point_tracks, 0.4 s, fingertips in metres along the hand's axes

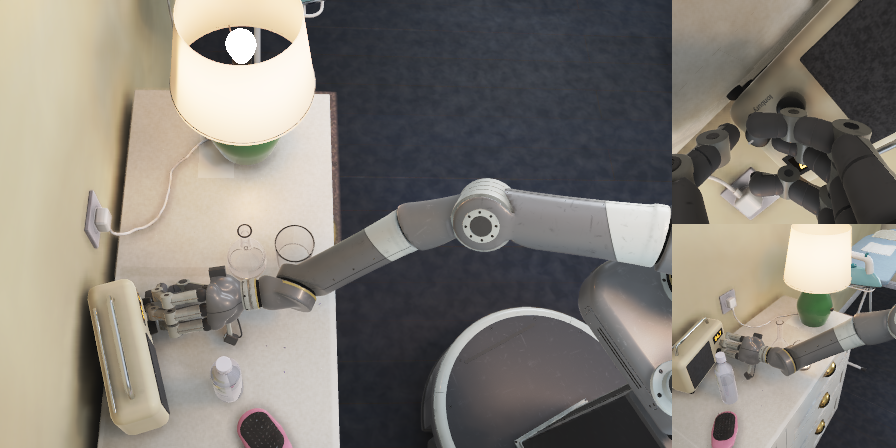R -350 161 1379, -99 14 -4, 9 34 -93, 34, tips 0 -60 176, 30 -20 143, 0 -2 169, -30 -20 143. Camera 1423, 8 -41 -91
0: (213.4, 298.8, 1.384)
1: (152.5, 301.6, 1.404)
2: (148.2, 314.5, 1.354)
3 thumb: (0.000, -0.060, 0.176)
4 index: (0.030, -0.020, 0.143)
5 middle: (0.000, -0.002, 0.169)
6 ring: (-0.030, -0.020, 0.143)

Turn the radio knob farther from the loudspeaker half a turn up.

0: (212.3, 299.0, 1.385)
1: (151.5, 301.7, 1.405)
2: (147.2, 314.4, 1.355)
3 thumb: (0.000, -0.059, 0.176)
4 index: (0.030, -0.020, 0.144)
6 ring: (-0.030, -0.020, 0.144)
